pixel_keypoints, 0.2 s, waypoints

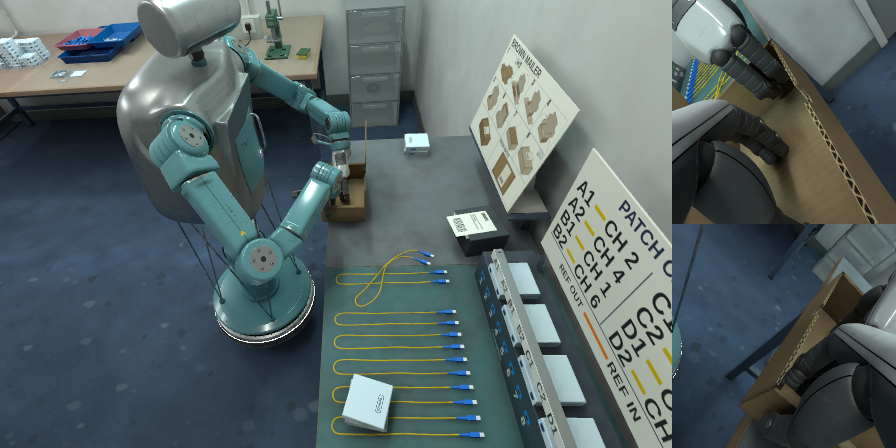R -22 -32 1109, 6 78 62, 6 -63 78, 7, tips 16 35 124, 20 57 124, 4 57 124. L 25 -115 1203, 15 67 73, -7 -73 68, 72, tips 14 -6 125, 20 -91 125, 4 -94 125. Base. Camera 1621, -7 -68 -73

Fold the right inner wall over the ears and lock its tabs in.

R489434476492485486492472490t500498500i500502500m500502500 L501409507505436510507466504t501506500i501499500m500500500 B500500500
